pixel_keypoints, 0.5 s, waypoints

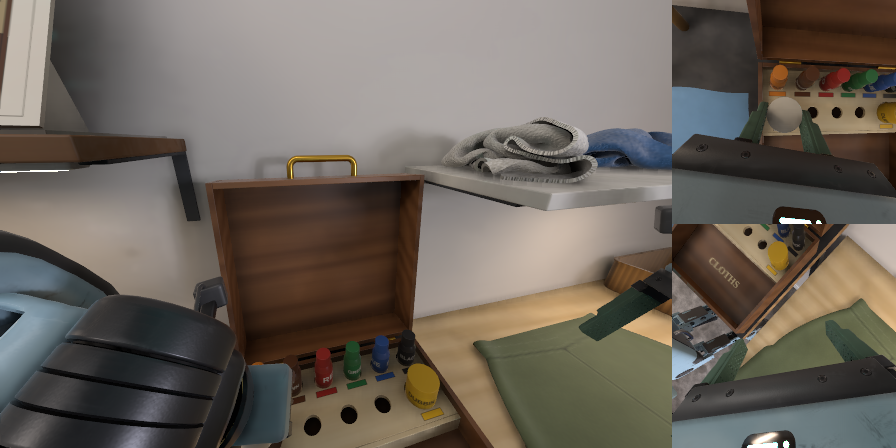R 302 149 224, -43 79 44, 34 -32 89, 110. L -96 212 259, -2 64 76, 100 -3 5, 44. Base. Head -9 20. Camera 395, 0 -94 -34

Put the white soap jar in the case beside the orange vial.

R905605501 L384777526448775517397781518 B500500500
